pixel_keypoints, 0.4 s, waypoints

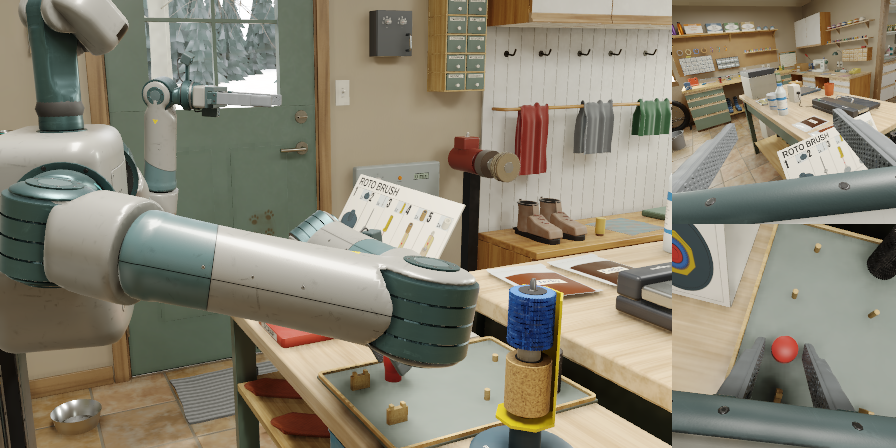R 92 223 1121, 46 77 45, 51 18 -84, 50. L -147 -281 1548, 100 8 -6, -8 20 -98, 128. Base. Camera 511, -1 -97 -22

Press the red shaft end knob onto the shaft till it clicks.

R523626503550698488561708518 L384310500429316500440314500 B500500500
